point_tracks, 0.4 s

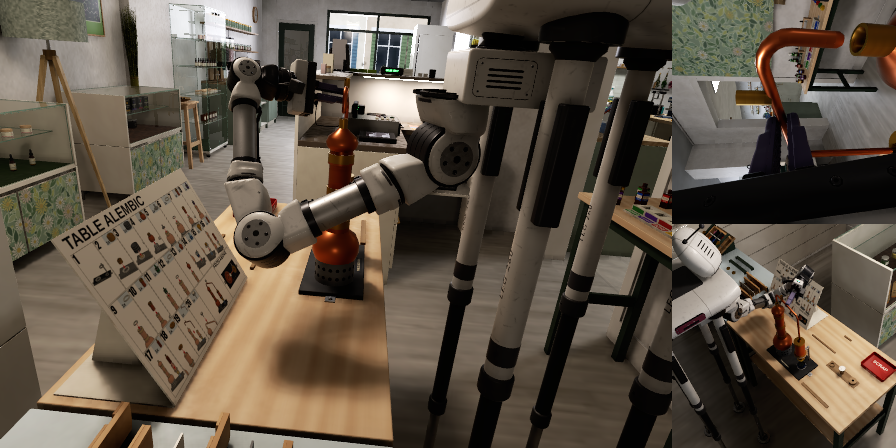R 14 -294 999, 92 6 38, -8 100 5, 9. Base. Camera 511, 6 -93 -35
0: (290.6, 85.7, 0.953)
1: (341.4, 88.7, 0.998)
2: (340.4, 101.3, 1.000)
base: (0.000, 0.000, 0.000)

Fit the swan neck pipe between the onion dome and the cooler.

0: (290.9, 86.7, 0.956)
1: (341.7, 91.3, 1.000)
2: (340.9, 100.3, 1.001)
